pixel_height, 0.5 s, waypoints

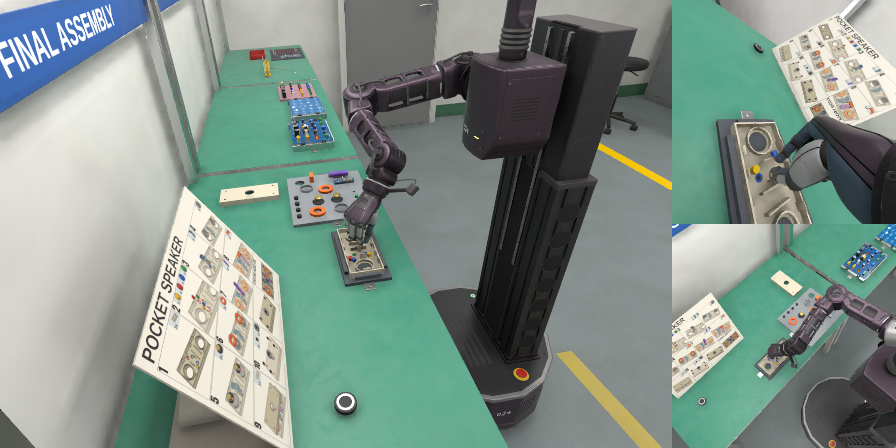R 36 579 777, -5 100 2, -67 -2 -74, 2, tips 13 28 105, 13 48 106, 5 37 61, -8 34 54, -18 33 48. Base. Camera 624, -3 56 83, 100 5 0

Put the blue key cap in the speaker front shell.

R355246043505462514508t500496500i499507500m500500501r500500502l501500502
